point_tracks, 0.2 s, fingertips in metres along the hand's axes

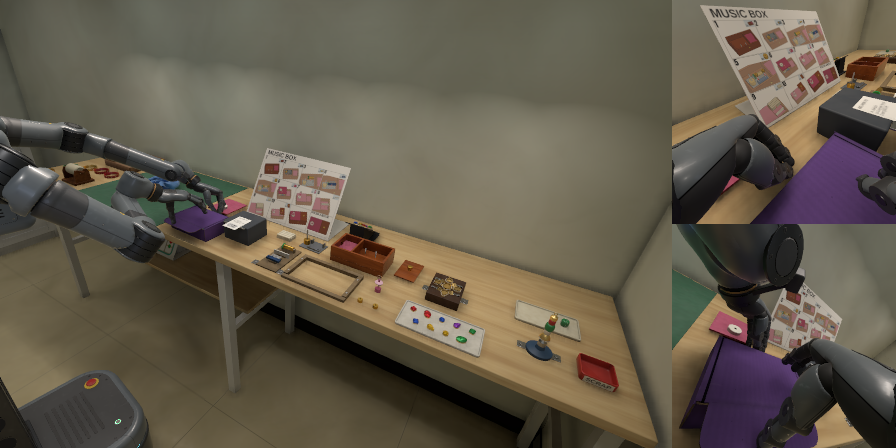R -557 -37 1275, 16 77 62, 82 -45 35, 96, tips 17 -9 123, 29 103 124, 6 103 125, -18 103 121. L -493 -51 1405, 22 98 3, -82 20 -54, 0, tips 16 -42 123, 24 -53 125, 6 -53 125, -13 -51 121. Base. Camera 670, 7 -89 -45
0: (172.2, 186.4, 1.201)
1: (171.7, 220.1, 1.254)
2: (201.7, 206.4, 1.295)
3 thumb: (0.017, -0.009, 0.123)
4 index: (0.029, 0.103, 0.124)
5 middle: (0.006, 0.103, 0.125)
6 ring: (-0.018, 0.103, 0.121)
10: (209.4, 182.3, 1.401)
11: (213.6, 211.1, 1.400)
12: (218.5, 210.2, 1.411)
13 thumb: (0.016, -0.042, 0.123)
14 index: (0.024, -0.053, 0.125)
15 middle: (0.006, -0.053, 0.125)
16 ring: (-0.013, -0.051, 0.121)
base: (0.000, 0.000, 0.000)

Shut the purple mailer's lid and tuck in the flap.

0: (175.0, 189.4, 1.210)
1: (171.8, 222.9, 1.258)
2: (202.4, 210.7, 1.303)
3 thumb: (0.016, -0.009, 0.123)
4 index: (0.029, 0.104, 0.124)
5 middle: (0.006, 0.104, 0.125)
10: (209.0, 182.5, 1.399)
11: (213.2, 211.3, 1.398)
12: (218.1, 210.4, 1.409)
13 thumb: (0.016, -0.045, 0.122)
14 index: (0.024, -0.050, 0.124)
16 ring: (-0.014, -0.052, 0.121)
